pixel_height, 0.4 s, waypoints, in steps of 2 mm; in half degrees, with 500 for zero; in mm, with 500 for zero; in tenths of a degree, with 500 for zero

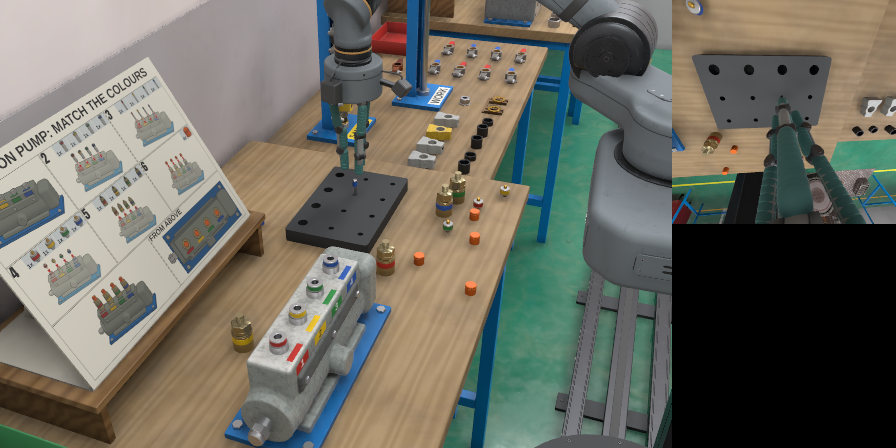R 14 659 1184, 0 100 0, -37 0 93, 22. Base. Camera 1512, -2 56 83, 100 3 0

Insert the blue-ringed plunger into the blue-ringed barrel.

R354177410500500500500
